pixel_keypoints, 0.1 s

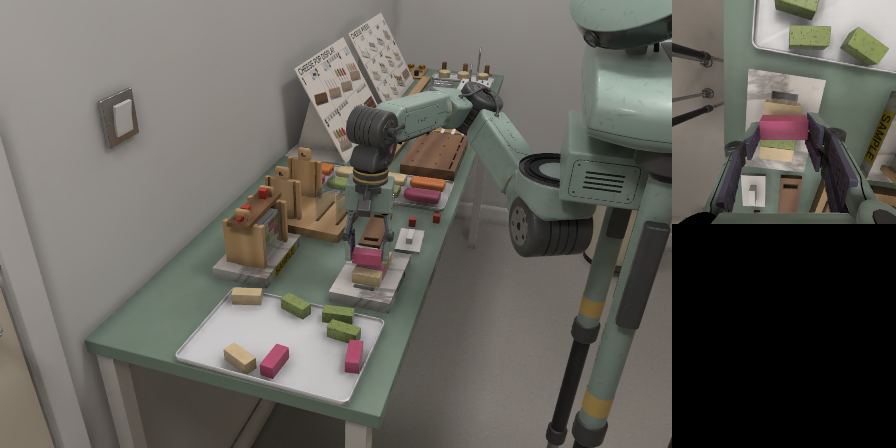R 61 49 1146, 0 88 48, -98 -10 17, 55. Base. Camera 694, 0 -87 -49

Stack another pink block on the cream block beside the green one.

R540442533555528530522520534 B500500500
